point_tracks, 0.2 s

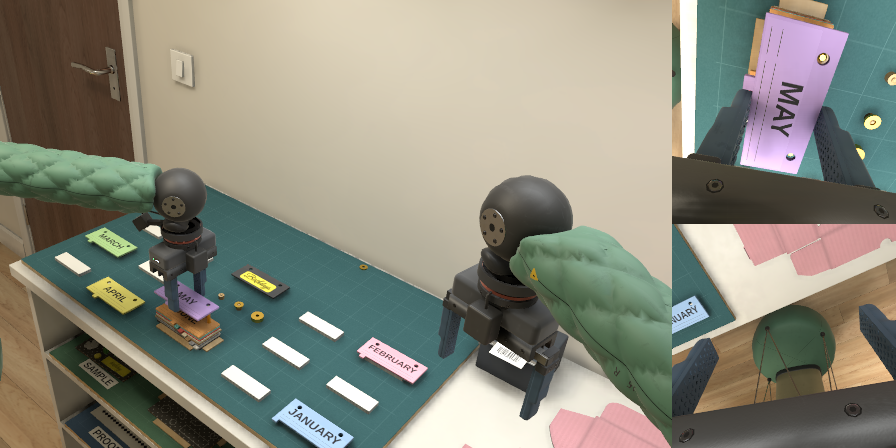R 174 175 736, -6 86 51, 64 43 -64, 110. L -269 131 1149, -6 86 51, 62 -37 69, 49. Camera 1606, 6 -86 -51
0: (506.3, 290.7, 0.675)
1: (443.4, 343.5, 0.778)
2: (532.6, 408.7, 0.695)
10: (181.7, 239.3, 1.088)
11: (200.5, 287.2, 1.173)
12: (170.6, 304.3, 1.125)

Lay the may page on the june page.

0: (506.2, 290.6, 0.675)
1: (443.4, 343.5, 0.778)
2: (532.6, 408.7, 0.695)
10: (181.9, 247.3, 1.095)
11: (199.5, 294.9, 1.179)
12: (171.8, 311.0, 1.134)
